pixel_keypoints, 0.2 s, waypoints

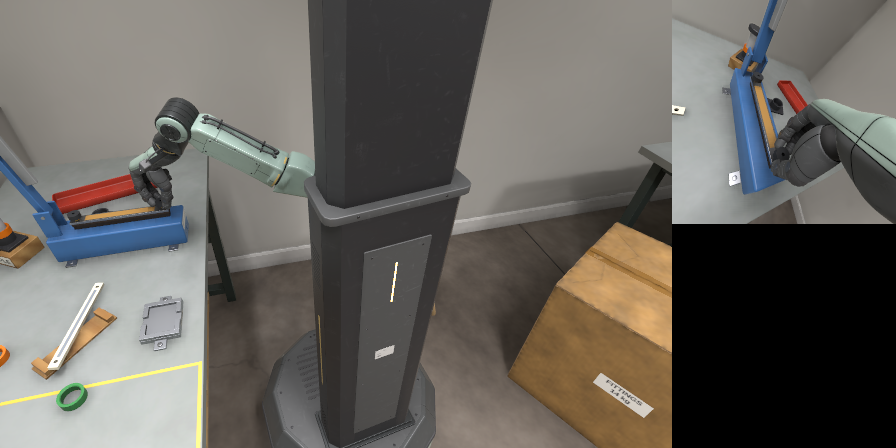R -434 -59 984, 1 76 64, -88 -30 37, 18, tips 20 37 148, 31 74 150, 8 75 149, -13 49 76. Base. Camera 1508, 0 -76 -65

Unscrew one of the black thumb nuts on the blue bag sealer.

R309399501328463506320462495t501520494i498489497m499491497r500500497 B500500500
